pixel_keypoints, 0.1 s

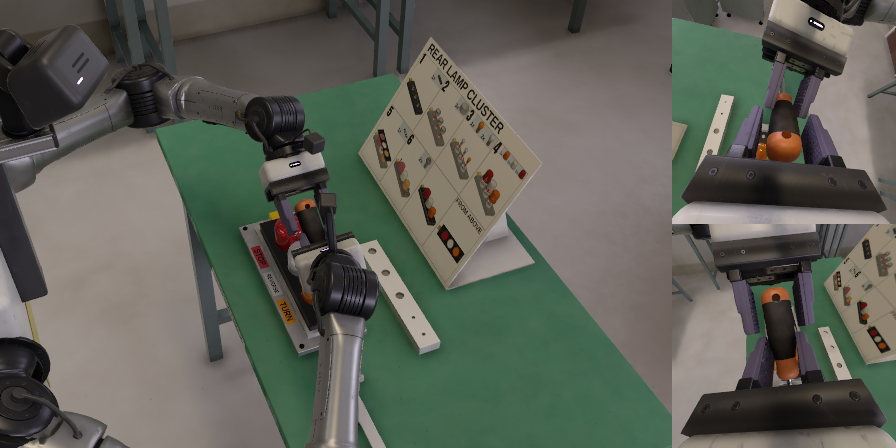R -27 29 1267, -23 -36 90, 94 -31 12, 29. L -42 -5 1282, 32 94 -13, -92 27 -29, 49. Base. Camera 1979, 1 -71 -70

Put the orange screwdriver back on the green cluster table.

R499575500471531501492522499 L448388500451504499495484501 B500500500
